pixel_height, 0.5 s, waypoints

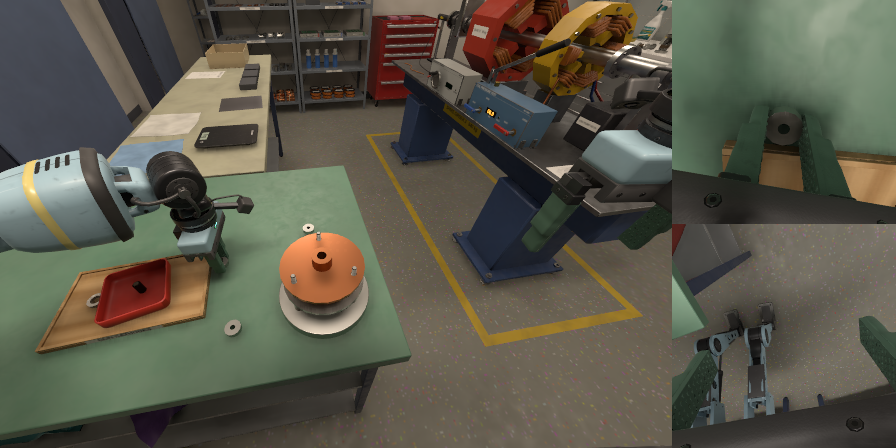R 292 219 197, 0 100 -1, 100 0 3, 110. L -246 434 325, 1 100 0, 13 0 -99, 25. Base. Camera 450, 0 70 71, 100 0 0

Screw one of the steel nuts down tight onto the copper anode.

L210241077500455500475 B500500500
